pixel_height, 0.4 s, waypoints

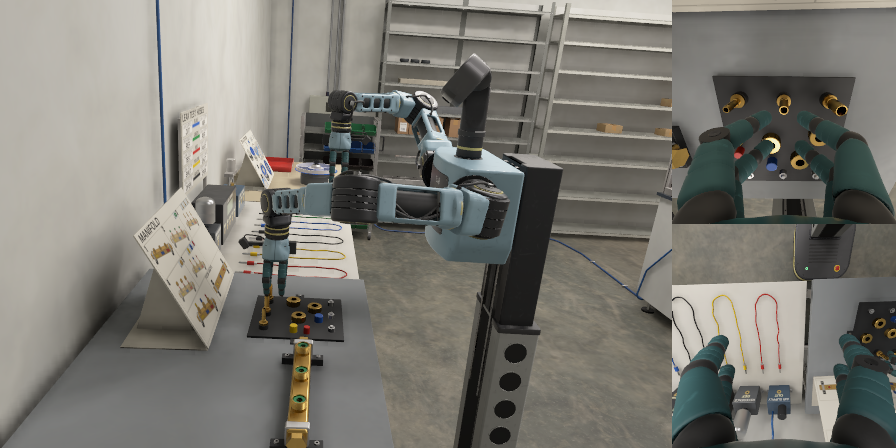R 28 340 1578, 0 100 0, 0 0 -100, 112, tips 19 -66 131, 19 66 131, -19 66 131, -19 -66 131. L -117 555 1206, 0 100 0, -2 0 100, 25, tips 19 21 131, 19 -21 131, -19 -20 131, -19 20 131. Base. Camera 639, 2 30 95, 100 -7 0

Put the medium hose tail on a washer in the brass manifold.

R337174299500500500500 L273298050500499500501t500500500i500500500m500500501r500501501 B500500500
